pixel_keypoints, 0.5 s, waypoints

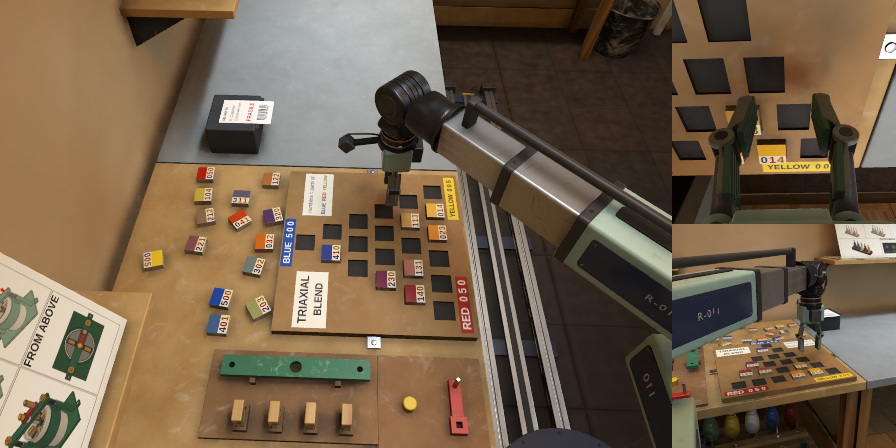R 111 -71 1029, 0 61 80, 2 -80 60, 46. Base. Camera 842, 0 -60 -80

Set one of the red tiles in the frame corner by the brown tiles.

R447355529452438527453403526 B500500500
